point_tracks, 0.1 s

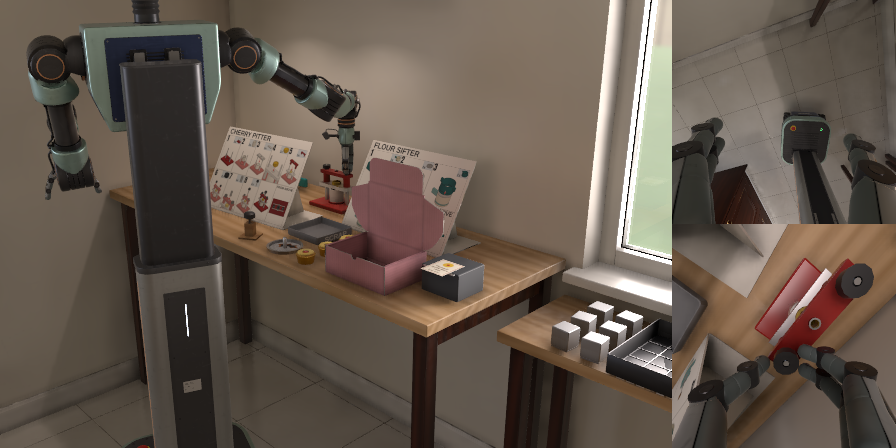R 37 -190 2550, 1 95 32, 9 -32 94, 30, tips 0 -24 146, 12 23 146, -12 23 146. L -815 -101 2293, 1 95 32, 93 -13 35, 126, tips 0 75 145, 12 -74 147, -12 -74 147. Base. Camera 796, -1 -95 -32
0: (345.4, 133.6, 2.511)
1: (345.2, 169.7, 2.526)
2: (346.3, 166.1, 2.574)
3: (0.000, -0.024, 0.146)
4: (0.012, 0.023, 0.146)
5: (-0.012, 0.023, 0.146)
10: (67.2, 152.6, 2.255)
11: (96.6, 187.7, 2.319)
12: (47.1, 193.2, 2.268)
13: (0.000, 0.075, 0.145)
14: (0.012, -0.074, 0.147)
15: (-0.012, -0.074, 0.147)
base: (0.000, 0.000, 0.000)

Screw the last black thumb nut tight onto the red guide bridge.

0: (345.6, 133.5, 2.512)
1: (349.0, 169.4, 2.529)
2: (343.0, 166.2, 2.573)
3: (0.000, -0.024, 0.145)
10: (67.2, 152.6, 2.255)
11: (96.7, 187.8, 2.319)
12: (47.1, 193.2, 2.268)
